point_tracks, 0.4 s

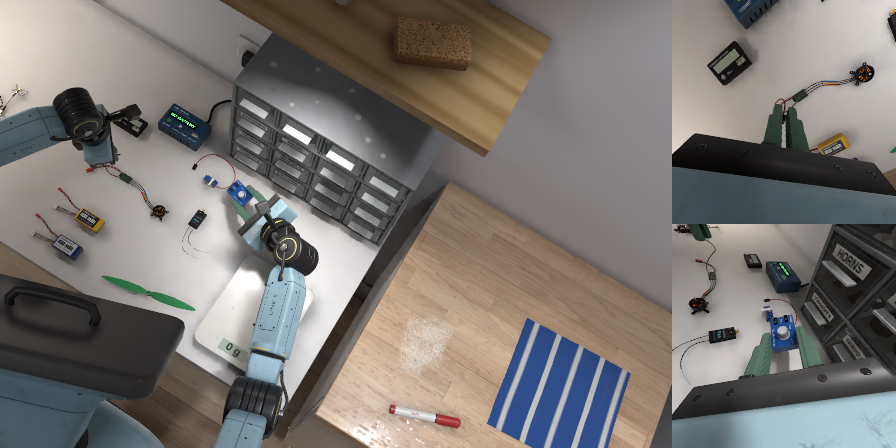R -194 -55 1547, -56 -56 62, 71 -70 1, 33. L -466 -146 1513, -1 26 97, 19 95 -25, 7. Camera 1479, 17 -38 -91
0: (272.3, 229.0, 1.473)
1: (234.9, 205.9, 1.547)
2: (252.7, 188.5, 1.547)
10: (92.3, 130.7, 1.397)
11: (111.3, 158.8, 1.510)
12: (109.8, 146.8, 1.516)

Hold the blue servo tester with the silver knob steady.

0: (268.6, 227.2, 1.469)
1: (236.3, 199.1, 1.542)
2: (241.7, 191.6, 1.539)
10: (94.5, 125.6, 1.402)
11: (112.7, 153.1, 1.515)
12: (114.5, 144.1, 1.520)
